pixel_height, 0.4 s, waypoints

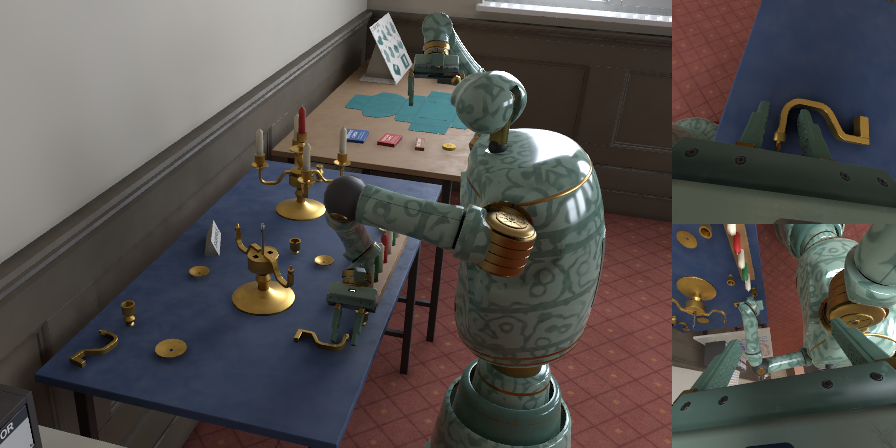R 271 545 1799, -3 76 -65, 100 -1 -5, 110. L 52 966 1354, -18 70 -69, -97 0 26, 36. Base. Camera 985, 2 45 89, 100 -3 0

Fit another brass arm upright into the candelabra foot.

R434101440500500500500 L343338018500500500464 B500500500
